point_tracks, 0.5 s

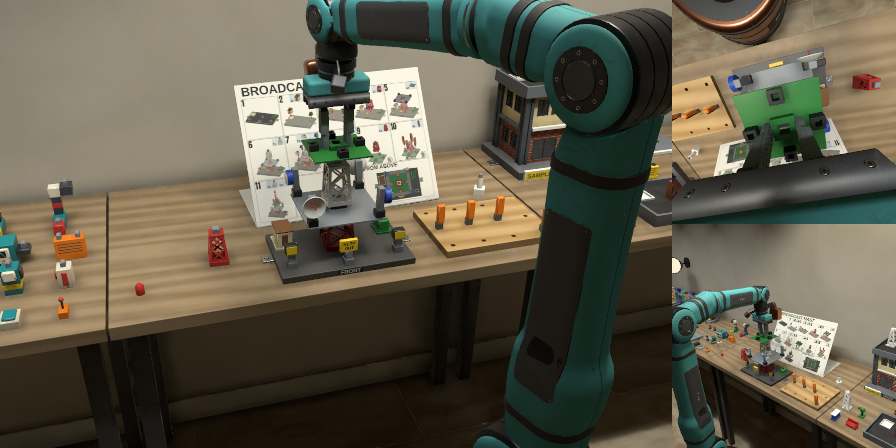R 1 -153 1271, 0 87 49, -96 14 -24, 31. Camera 707, 0 -88 -48
0: (335.2, 75.4, 1.212)
1: (348.7, 137.9, 1.277)
2: (321.7, 140.9, 1.265)

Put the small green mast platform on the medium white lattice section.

0: (335.4, 82.4, 1.219)
1: (345.9, 144.5, 1.282)
2: (325.1, 146.9, 1.273)
